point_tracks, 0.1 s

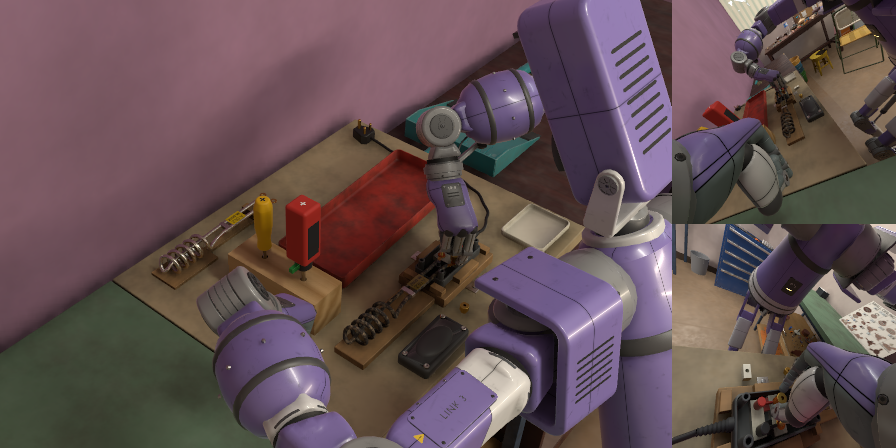R 207 51 1539, -1 77 64, 23 62 -75, 10, tips 16 29 125, 16 63 125, 6 45 62, -10 42 56. L -60 191 1241, -2 77 64, -49 55 -68, 0, tips 21 -44 80, 17 -46 124, 6 -44 75, -10 -40 66. Base. Camera 1926, 2 -77 -64
0: (462.3, 198.0, 1.463)
1: (452.2, 247.2, 1.551)
2: (458.0, 258.4, 1.528)
3: (0.016, 0.029, 0.125)
4: (0.016, 0.063, 0.125)
5: (0.006, 0.045, 0.062)
6: (-0.010, 0.042, 0.056)
10: (291.5, 298.9, 1.164)
11: (288.4, 365.1, 1.234)
12: (295.9, 355.7, 1.248)
13: (0.021, -0.044, 0.080)
14: (0.017, -0.046, 0.124)
15: (0.006, -0.044, 0.075)
16: (-0.010, -0.040, 0.066)
base: (0.000, 0.000, 0.000)

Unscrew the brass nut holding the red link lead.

0: (462.6, 198.1, 1.464)
1: (455.6, 246.9, 1.553)
2: (453.8, 258.5, 1.530)
4: (0.016, 0.064, 0.125)
6: (-0.010, 0.041, 0.056)
10: (291.4, 298.9, 1.165)
11: (288.3, 365.1, 1.235)
12: (295.8, 355.7, 1.248)
14: (0.017, -0.047, 0.125)
16: (-0.010, -0.040, 0.067)
